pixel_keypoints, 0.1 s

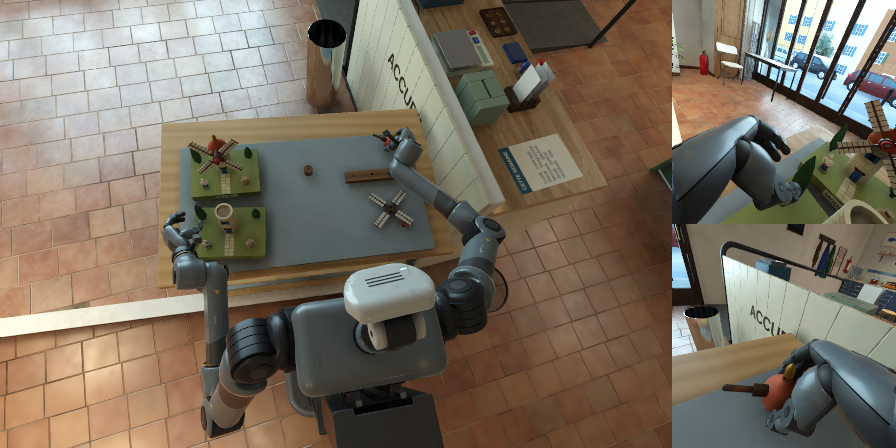R 211 -304 1348, -41 5 91, 65 -69 32, 50, tips 16 13 124, 26 79 125, 6 80 125, -13 41 63. L -439 -10 1083, 18 -49 85, 95 31 -2, 41, tips 17 -18 124, 26 -75 125, 6 -76 125, -13 -41 66. Base. Camera 1184, 10 -35 -93

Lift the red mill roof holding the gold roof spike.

R574364498550383500559370497t503528495i499486498m500486497r500500496 L331525500t500500500i500500500m500500500r500500500 B500500500
